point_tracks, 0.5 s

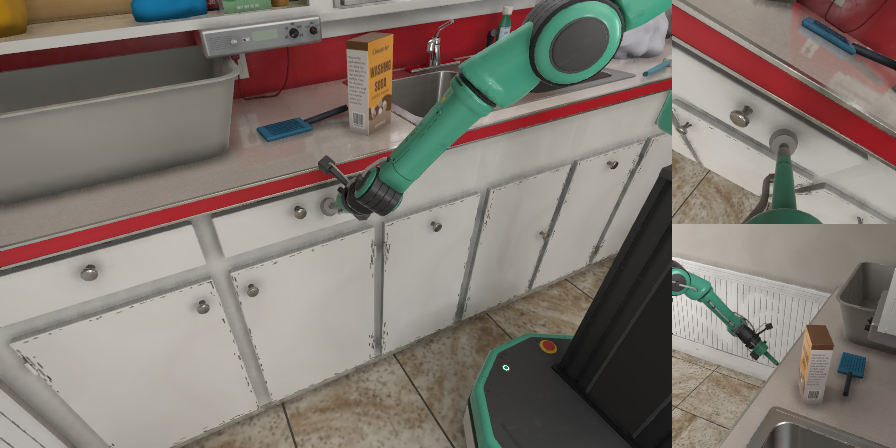R -20 -40 871, -34 5 94, 58 -78 25, 40. Camera 529, -6 -80 -60
0: (344.9, 200.6, 0.759)
1: (319.2, 215.7, 0.864)
2: (333.8, 196.6, 0.879)

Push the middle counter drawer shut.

0: (347.4, 200.2, 0.745)
1: (320.7, 215.6, 0.850)
2: (335.7, 196.2, 0.865)
